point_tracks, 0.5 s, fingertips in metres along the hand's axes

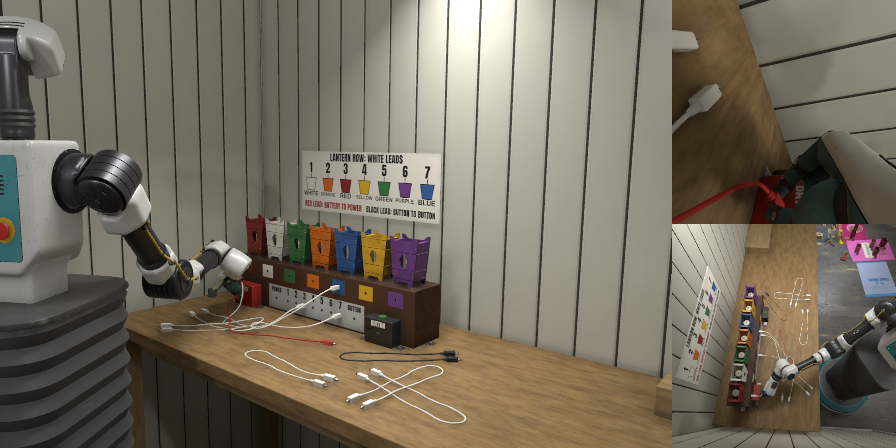R -311 225 1881, 30 67 68, -73 -30 62, 0, tips 16 36 124, 17 56 126, 6 45 62, -10 43 56, -22 42 51. Base. Camera 530, 0 -99 -14
0: (221.1, 270.4, 1.800)
1: (239.3, 294.8, 1.875)
2: (235.4, 292.4, 1.888)
3 thumb: (0.016, 0.036, 0.124)
4 index: (0.017, 0.056, 0.126)
5 middle: (0.006, 0.045, 0.062)
6 ring: (-0.010, 0.043, 0.056)
7 little: (-0.022, 0.042, 0.051)
base: (0.000, 0.000, 0.000)

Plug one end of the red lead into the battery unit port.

0: (220.5, 269.1, 1.795)
1: (240.0, 294.5, 1.866)
2: (233.5, 290.5, 1.887)
3 thumb: (0.015, 0.027, 0.125)
4 index: (0.015, 0.066, 0.125)
5 middle: (0.006, 0.043, 0.071)
6 ring: (-0.010, 0.041, 0.068)
7 little: (-0.021, 0.039, 0.057)
